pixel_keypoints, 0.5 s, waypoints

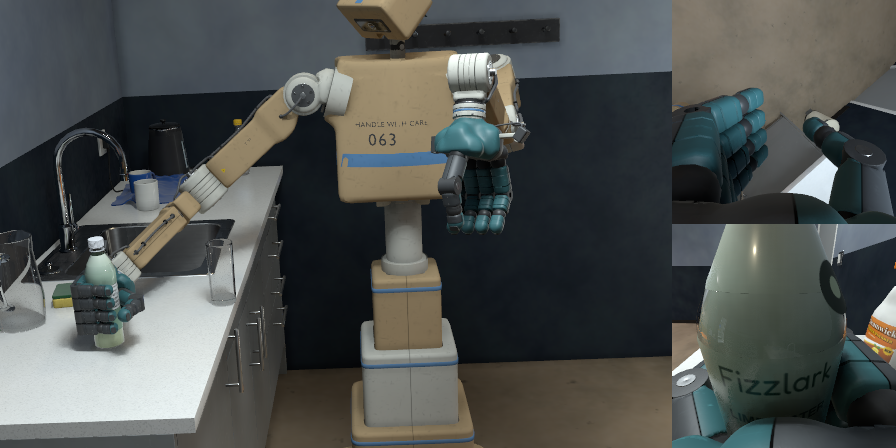R -501 190 1864, 2 29 -96, -100 6 0, 11, tips 0 -65 179, 43 -28 142, 14 -28 142, -14 -28 142, -43 -28 142. L 234 -10 1622, -4 100 -8, -56 -9 -82, 49, tips 0 39 180, 43 -35 184, 14 -35 184, -14 -35 184, -43 -35 184. Camera 772, -5 -96 -28

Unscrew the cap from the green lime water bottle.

R271606501264638501254639501t500500501i500494491m500494491r500494491l500494491 L630392500621487502636492499t500500500i500500500m500500500r500500500l500500500
